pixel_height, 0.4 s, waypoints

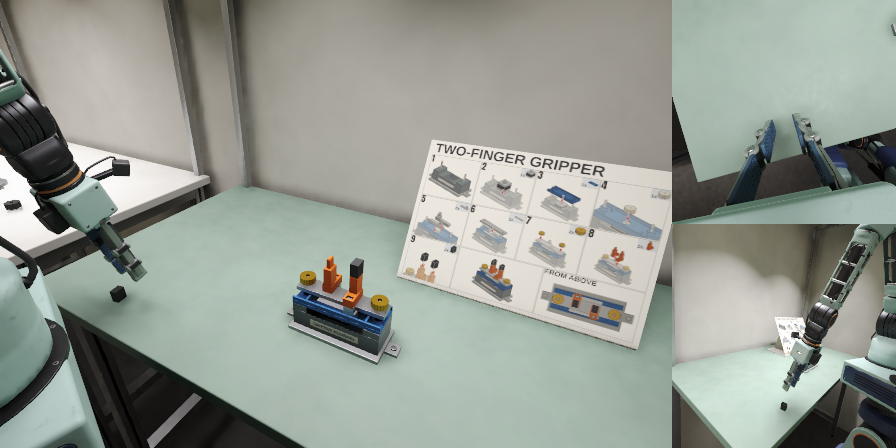R -373 375 534, 15 96 24, 86 -1 -51, 33. Base. Camera 460, 1 47 88, 100 -1 0

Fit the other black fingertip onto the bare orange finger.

R105275064498480502500
